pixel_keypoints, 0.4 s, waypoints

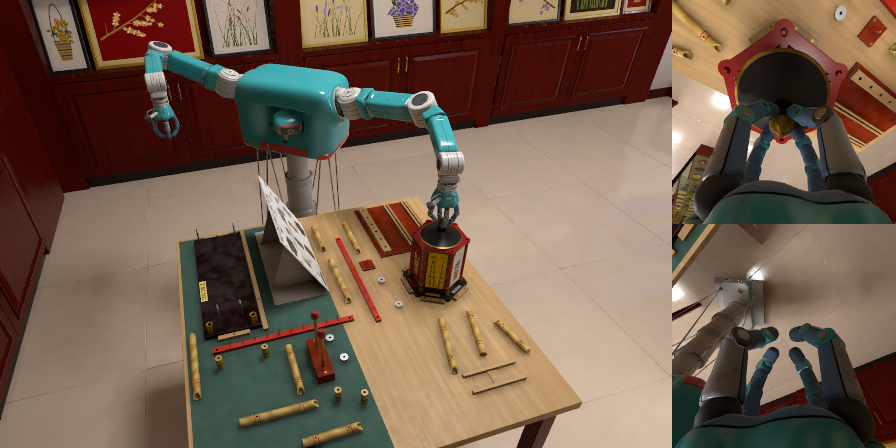R -665 -354 1918, 1 80 59, -44 -53 73, 21, tips 0 -17 123, 17 0 123, 0 17 123, -17 0 123. L 340 -7 1559, 1 81 59, -100 4 -4, 23, tips 0 14 124, 17 0 123, 0 -22 124, -17 0 123. Base. Camera 1178, -2 -80 -59

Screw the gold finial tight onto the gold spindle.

R326323500334370498332362502t500500500i500500499m500500500r500500500 L608448500601492506607498495t500487493i480499489m500522488r519500489 B500500500
